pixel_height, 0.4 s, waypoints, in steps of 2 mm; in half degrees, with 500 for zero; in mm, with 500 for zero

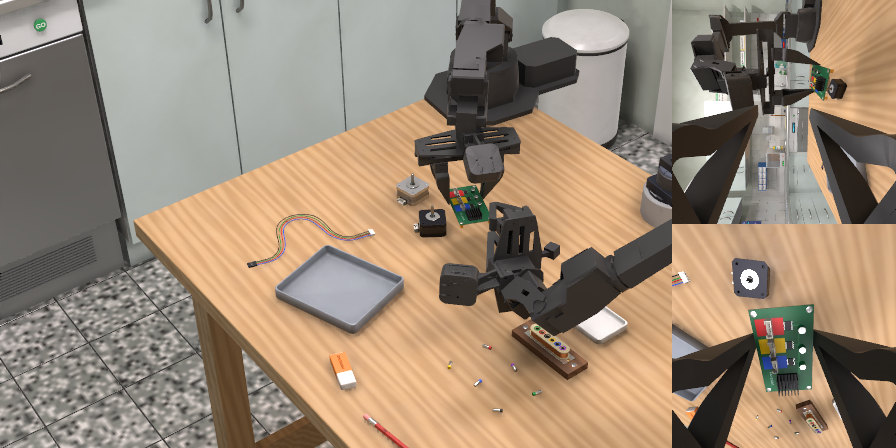R 141 990 1378, -1 100 2, 99 0 15, 49. L 163 928 1227, -23 3 97, -3 100 -4, 47. Camera 1907, -3 60 80, 100 5 0

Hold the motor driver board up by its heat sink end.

R461194460500493500490 L490220489500500500500
